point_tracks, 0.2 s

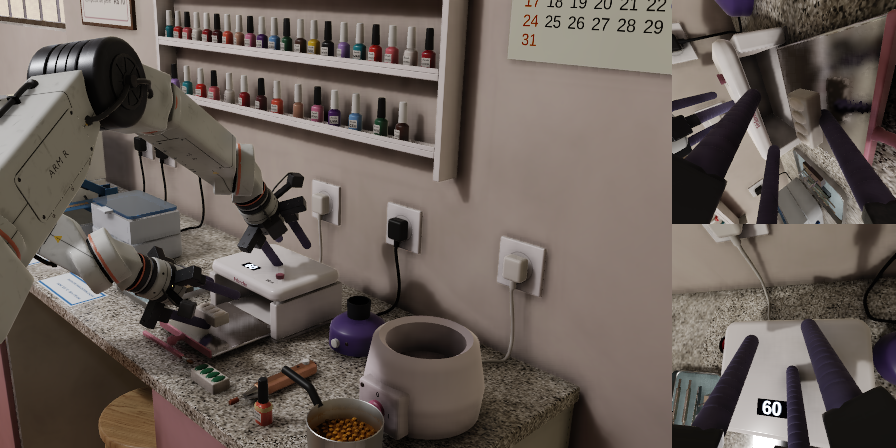R -93 47 1395, 32 57 75, 94 -25 -22, 60. L -216 136 1299, 62 33 72, -39 92 -8, 77. Camera 1410, 1 -95 -32
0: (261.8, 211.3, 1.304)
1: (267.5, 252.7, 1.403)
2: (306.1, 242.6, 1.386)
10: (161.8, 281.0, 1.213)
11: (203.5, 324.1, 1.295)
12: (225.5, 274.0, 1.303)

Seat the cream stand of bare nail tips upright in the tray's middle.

0: (262.4, 221.3, 1.310)
1: (267.2, 262.5, 1.408)
2: (306.0, 252.8, 1.392)
10: (163.7, 283.8, 1.219)
11: (205.3, 325.6, 1.301)
12: (226.4, 277.4, 1.309)
